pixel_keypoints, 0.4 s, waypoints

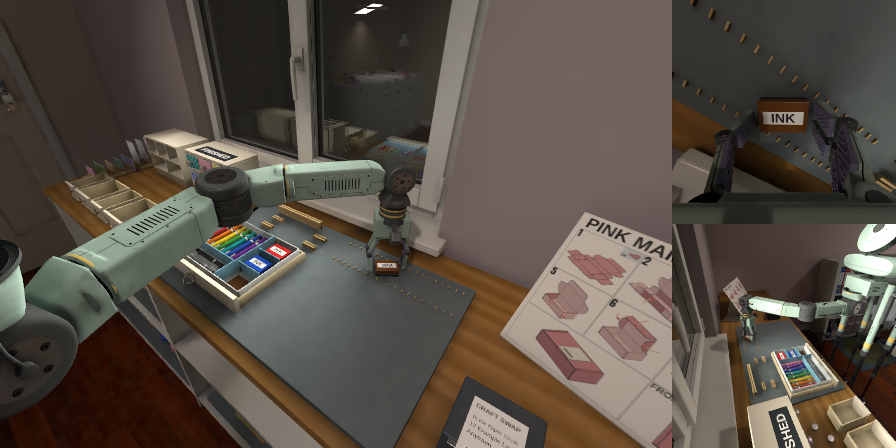R 134 100 806, 0 84 54, -100 -2 2, 73. Base. Camera 563, 0 -84 -54

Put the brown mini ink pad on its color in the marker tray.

R554498500565556500535555500 B500500500
